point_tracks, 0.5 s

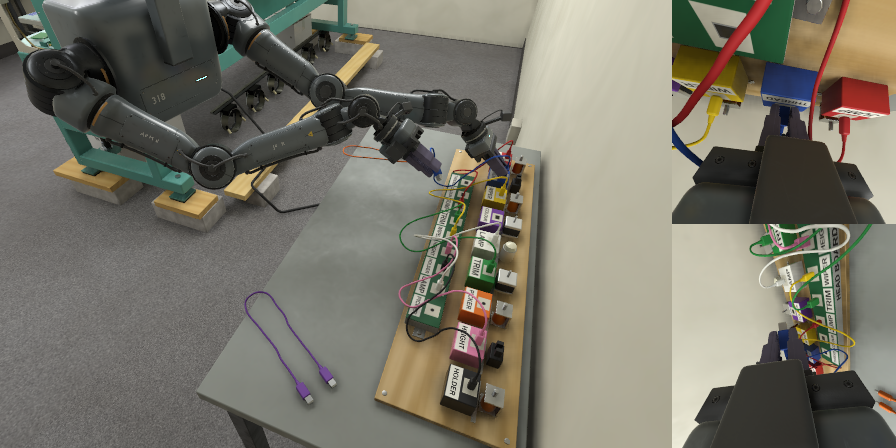R 226 -132 921, 78 60 15, -45 38 81, 15. L 471 -155 1113, 66 69 29, 38 -65 66, 15. Base. Camera 734, 0 -72 -69
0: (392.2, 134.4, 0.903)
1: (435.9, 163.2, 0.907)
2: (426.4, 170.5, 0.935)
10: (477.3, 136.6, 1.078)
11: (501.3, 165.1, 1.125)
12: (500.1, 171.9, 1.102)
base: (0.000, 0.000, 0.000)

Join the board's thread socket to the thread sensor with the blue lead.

0: (391.1, 134.8, 0.905)
1: (432.6, 165.2, 0.914)
2: (427.1, 169.4, 0.930)
10: (474.5, 142.5, 1.091)
11: (496.6, 172.4, 1.136)
12: (495.8, 176.3, 1.123)
